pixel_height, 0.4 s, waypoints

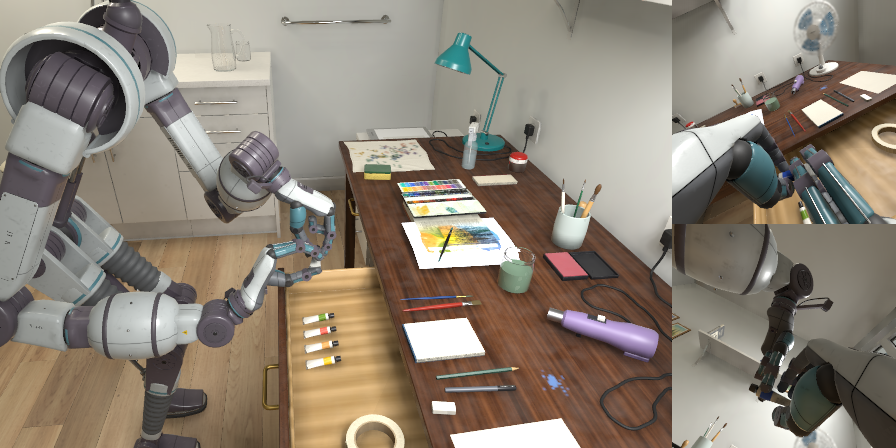R -51 631 893, 96 4 26, 3 -100 4, 23, tips 22 36 153, 30 79 155, 6 79 155. L -45 622 932, 7 99 -15, -99 5 -10, 3, tips 21 -41 153, 24 -74 155, 9 -55 79. Camera 863, 0 51 86, 100 0 0

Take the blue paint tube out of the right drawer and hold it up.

R312261232500500500487t500506500i500492500m500492500 L316247241500500500497t502488496i502513496m500500500
